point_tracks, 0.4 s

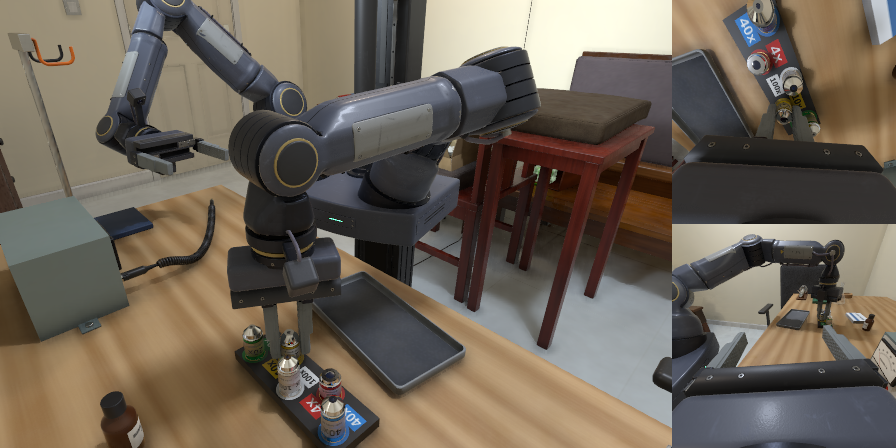R -244 -111 722, 83 30 -47, -55 32 -77, 110. L -53 136 474, 1 90 44, -98 10 -18, 22. Camera 370, -1 -89 -45
0: (152.2, 144.8, 0.778)
1: (223.3, 152.5, 0.772)
2: (162.4, 167.4, 0.672)
10: (282.2, 250.7, 0.421)
11: (270.4, 344.4, 0.470)
12: (307.2, 338.8, 0.478)

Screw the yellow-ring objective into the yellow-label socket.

0: (152.2, 144.8, 0.778)
1: (223.3, 152.5, 0.772)
2: (162.4, 167.3, 0.672)
10: (282.8, 251.7, 0.420)
11: (271.5, 332.0, 0.490)
12: (308.5, 352.8, 0.459)
